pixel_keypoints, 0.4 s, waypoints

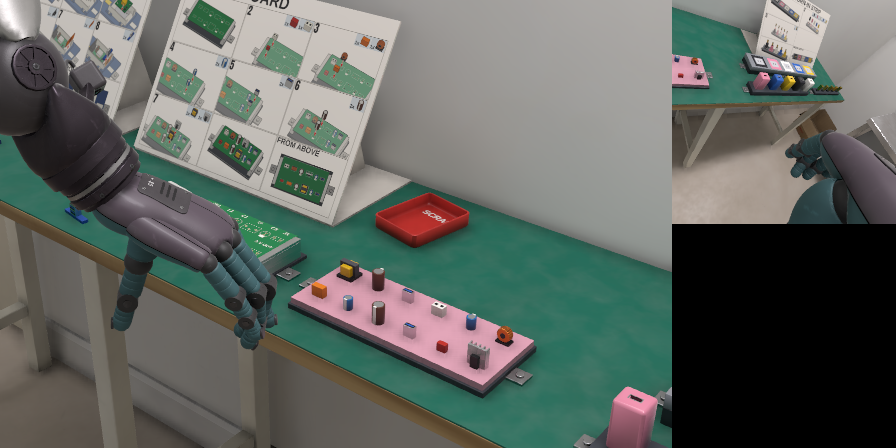R -113 75 854, 0 88 48, 100 0 0, 93, tips 15 -12 123, 19 106 124, 4 86 123, -13 92 123, -28 99 105. Camera 726, 0 -88 -48

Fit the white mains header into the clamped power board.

R350437500302637500416637500i496500500m502457455r502448445l507439458
